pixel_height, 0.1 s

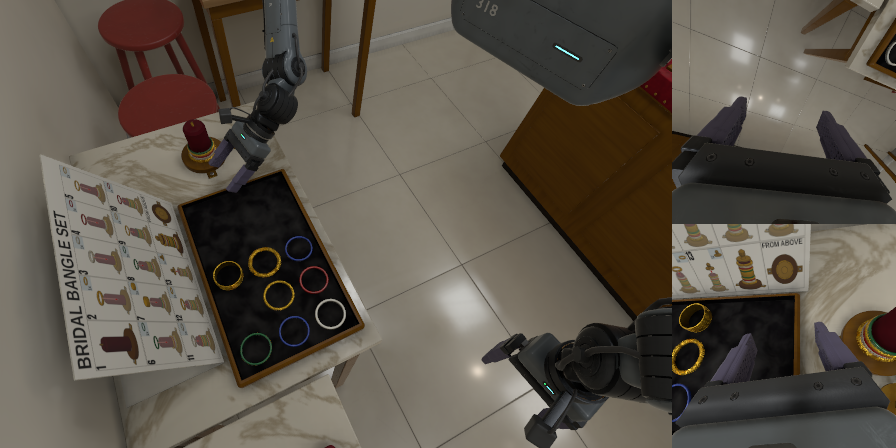R -225 737 541, -61 66 -44, -58 0 81, 78. L 302 601 68, -5 100 1, -59 -3 81, 94. Base. Camera 829, 4 87 49, 100 -5 0

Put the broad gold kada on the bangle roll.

R225193084500489500500 L517384228 B500500500
